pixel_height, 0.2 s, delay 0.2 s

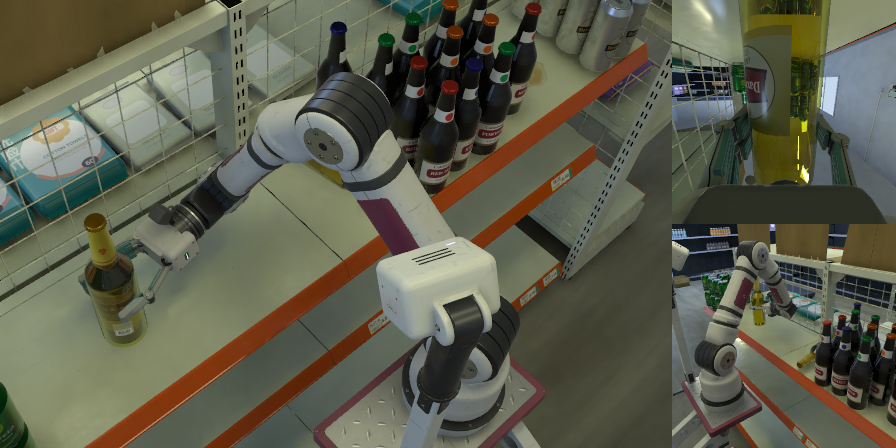R -272 1077 661, -63 14 -76, 77 0 -64, 69. Camera 1189, 5 80 60, 100 -6 0

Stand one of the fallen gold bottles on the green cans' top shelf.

R109296110500500500482
